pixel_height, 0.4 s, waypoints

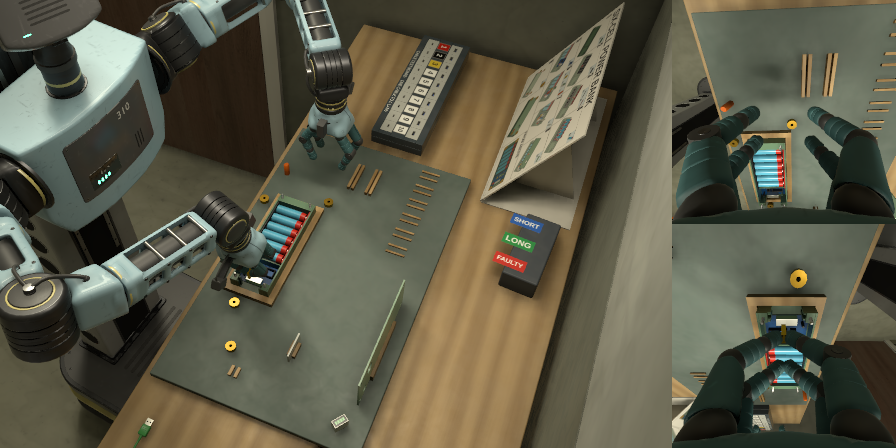R -155 1106 743, 12 96 27, -93 0 38, 0, tips 19 -8 131, 19 8 131, -19 6 130, -19 -6 130. L -11 1079 989, 0 100 0, 90 0 -43, 49, tips 19 32 131, 19 -33 131, -19 -32 131, -19 32 131. Base. Camera 1199, 0 80 60, 100 0 0

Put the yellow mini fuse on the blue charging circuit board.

R258249063501501500500t500508497i500486494m500490495r500510495 L331152120500500500499t500500500i500500500m500501500r500499500 B500500500
